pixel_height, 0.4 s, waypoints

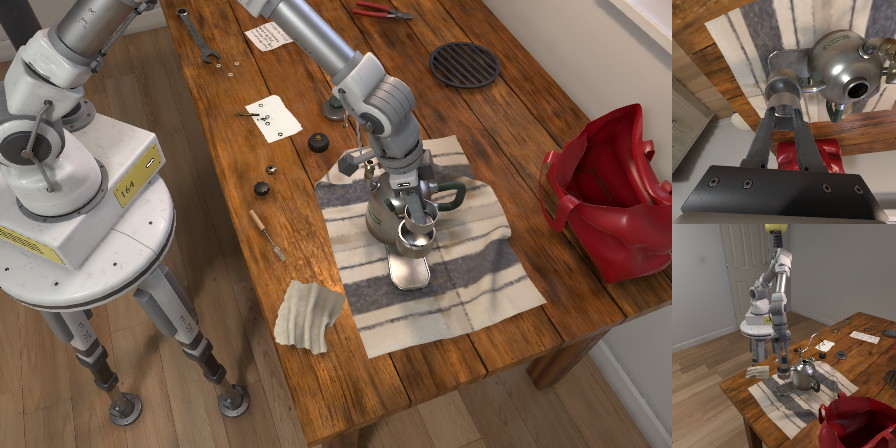R 139 739 539, 31 95 -3, 7 1 100, 25. Camera 932, 0 82 57, 100 0 0

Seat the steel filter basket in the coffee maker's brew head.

R419213190500500500515
